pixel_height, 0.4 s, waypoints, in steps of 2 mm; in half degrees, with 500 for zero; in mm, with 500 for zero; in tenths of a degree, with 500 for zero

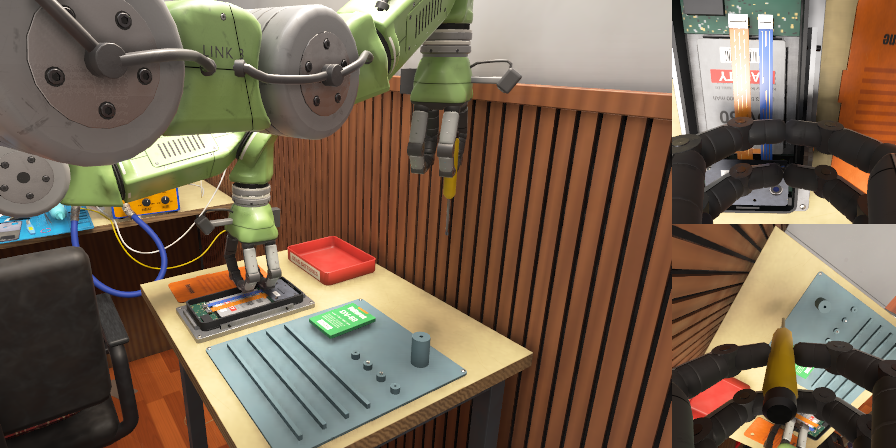R 131 157 629, 0 100 0, -38 0 -93, 11, tips 18 -14 131, 18 13 130, -18 6 129, -18 -6 129. L -144 377 742, -6 100 -4, -54 0 84, 0, tips 18 6 129, 18 -6 129, -18 -8 131, -18 8 130. Base. Camera 1218, 0 34 94, 100 0 0

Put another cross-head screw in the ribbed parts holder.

R435175531500500500489t500508496i500486492m500489493r500511493 L250284423500500500500t500501499i500500499m500503498r500497498 B500500500
